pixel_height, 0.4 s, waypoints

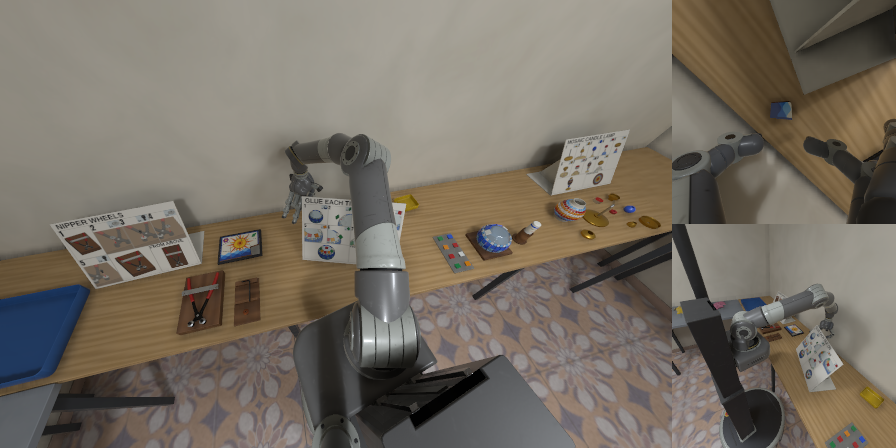R -149 804 743, -1 100 0, -52 0 -86, 47, tips 0 -37 158, 30 124 157, 0 34 161, -30 122 159. Base. Head -25 53. Camera 922, 0 79 61, 100 0 0

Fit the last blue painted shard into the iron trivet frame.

R308213043500496500501t500499500i500500500m500500500r500503497 B500500500 E501500
